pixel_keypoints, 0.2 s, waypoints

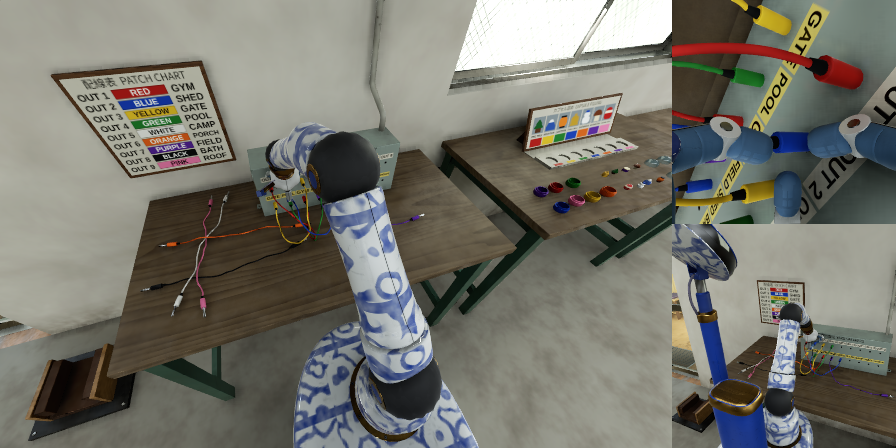R -168 -131 853, -14 15 98, -21 -97 12, 27, tips 0 -16 130, 19 14 134, -20 14 135. Base. Camera 705, 0 -66 -75

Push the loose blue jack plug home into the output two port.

R448420463452450467449426469t500481507i497495498m504495498 B500500500
